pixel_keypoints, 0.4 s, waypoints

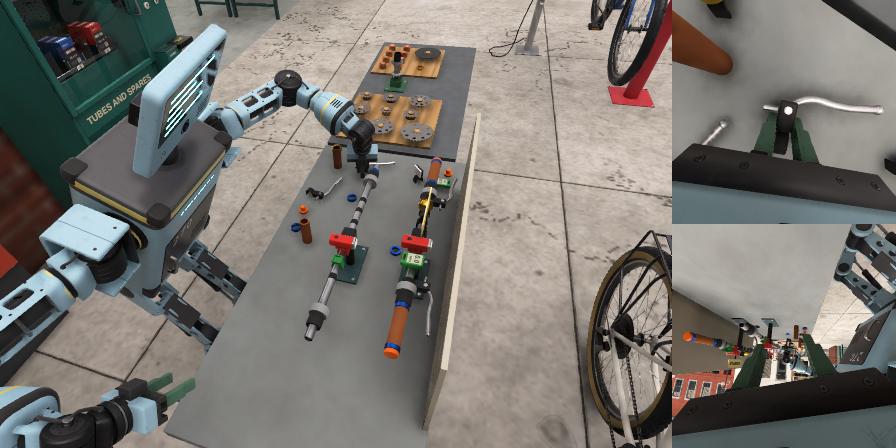R -314 314 778, 43 -10 90, -90 -1 43, 52. L 103 -212 1518, 8 48 87, 100 0 -9, 21. Base. Camera 987, -6 -69 -72

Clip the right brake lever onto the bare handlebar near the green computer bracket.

R286783500 L520363398525399405518398404
